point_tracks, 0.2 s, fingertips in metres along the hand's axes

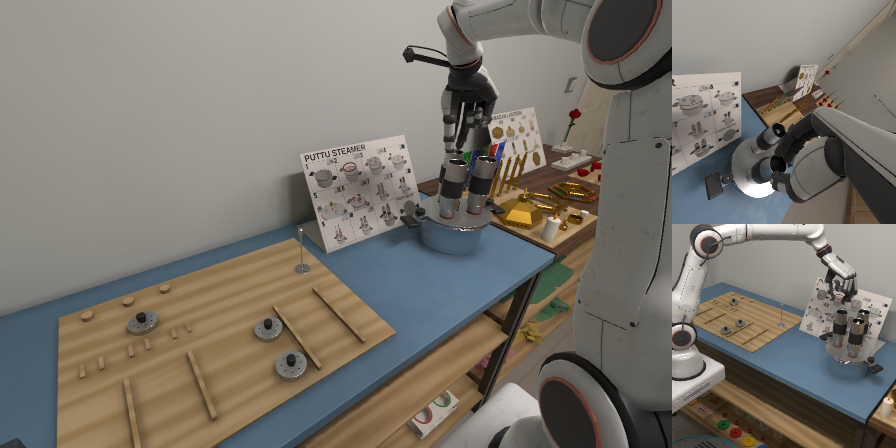R 302 -210 845, 1 88 47, 57 -39 73, 27, tips 21 42 176, 34 91 178, 9 91 178, -14 57 94, -31 55 84. Base. Camera 571, 2 -86 -50
0: (459.7, 92.0, 0.789)
1: (448.8, 143.6, 0.828)
2: (454.5, 139.8, 0.862)
3 thumb: (0.021, 0.042, 0.176)
4 index: (0.034, 0.091, 0.178)
5 middle: (0.009, 0.091, 0.178)
6 ring: (-0.014, 0.057, 0.094)
7 little: (-0.031, 0.055, 0.084)
base: (0.000, 0.000, 0.000)

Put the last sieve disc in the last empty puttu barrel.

0: (441.4, 98.7, 0.783)
1: (431.0, 150.3, 0.822)
2: (437.3, 146.3, 0.857)
3 thumb: (0.021, 0.041, 0.176)
7 little: (-0.030, 0.056, 0.084)
